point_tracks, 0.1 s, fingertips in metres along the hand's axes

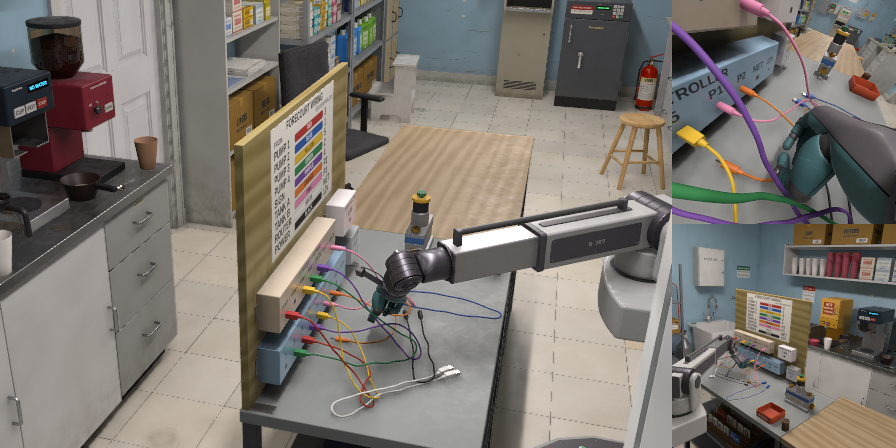R 84 228 1924, -37 84 39, 22 -33 92, 0, tips 17 38 104, 19 58 104, 6 37 87, -9 31 78, -18 33 69. Base. Camera 1028, 2 -92 -40
0: (390.0, 277.1, 1.877)
1: (369.4, 319.9, 1.914)
2: (370.9, 316.3, 1.933)
3 thumb: (0.017, 0.038, 0.104)
4 index: (0.019, 0.058, 0.104)
5 middle: (0.006, 0.037, 0.087)
6 ring: (-0.009, 0.031, 0.078)
7 little: (-0.018, 0.033, 0.069)
base: (0.000, 0.000, 0.000)

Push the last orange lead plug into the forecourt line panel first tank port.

0: (375.7, 290.0, 1.873)
1: (356.3, 333.3, 1.909)
2: (357.9, 329.6, 1.928)
3 thumb: (0.017, 0.039, 0.104)
5 middle: (0.006, 0.037, 0.086)
7 little: (-0.018, 0.032, 0.071)
